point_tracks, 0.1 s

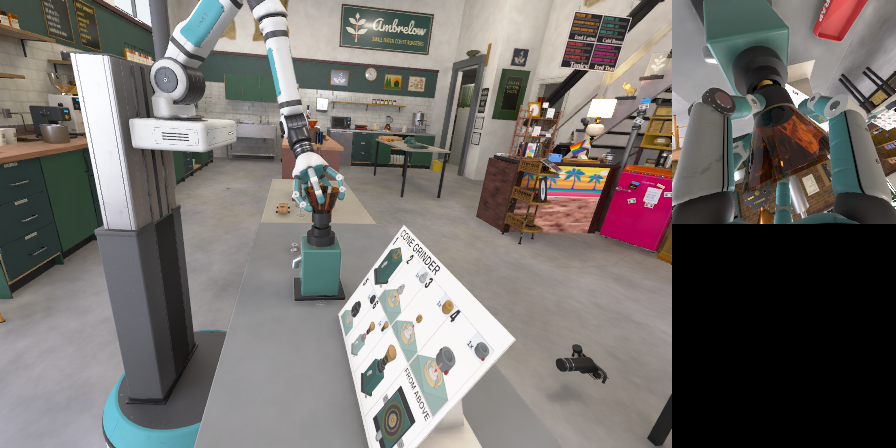R -38 -57 877, 34 92 -18, 53 -34 -78, 88, tips 0 -48 146, 38 -12 146, 33 43 145, -33 43 145, -37 -12 146. Base. Camera 521, 6 -94 -33
0: (307.8, 164.4, 0.899)
1: (312.4, 210.0, 0.919)
2: (331.6, 194.6, 0.835)
3: (0.000, -0.048, 0.146)
4: (0.038, -0.012, 0.146)
5: (0.033, 0.043, 0.145)
6: (-0.033, 0.043, 0.145)
7: (-0.037, -0.012, 0.146)
base: (0.000, 0.000, 0.000)

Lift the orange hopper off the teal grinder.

0: (306.3, 161.1, 0.874)
1: (312.1, 207.0, 0.887)
2: (327.8, 193.1, 0.813)
3: (0.000, -0.033, 0.143)
4: (0.016, -0.005, 0.137)
5: (0.021, 0.029, 0.143)
6: (-0.021, 0.029, 0.143)
7: (-0.015, -0.006, 0.137)
